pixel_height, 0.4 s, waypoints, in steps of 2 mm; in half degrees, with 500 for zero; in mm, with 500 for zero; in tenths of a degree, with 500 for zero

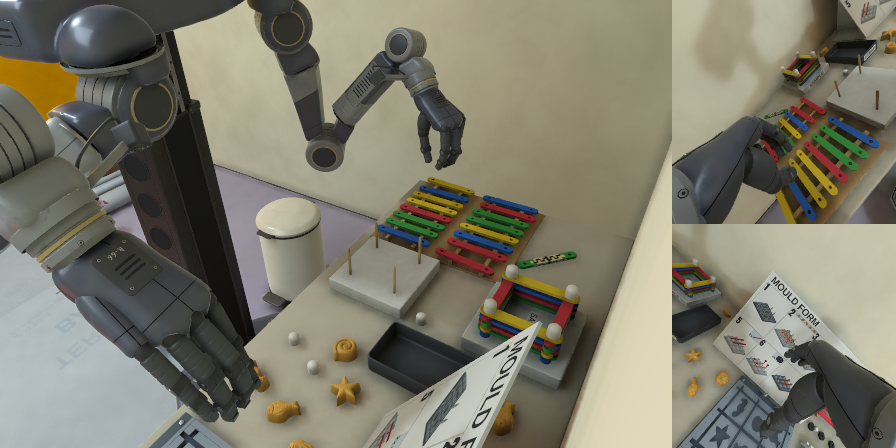R -153 344 280, 0 100 0, 90 0 -43, 96, tips 15 -12 123, 21 106 124, 4 106 125, -13 107 122, -28 104 102. L 171 488 887, -2 100 -7, -59 4 81, 22, tips 15 -28 124, 24 -65 125, 6 -65 125, -10 -40 66, -21 -39 60. Base. Camera 1397, -4 58 81, 100 7 0

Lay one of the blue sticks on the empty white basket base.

R191362526500500500500 L436154454508503497499t500500500i500500500m501500500r500500500l500501501 B500500500
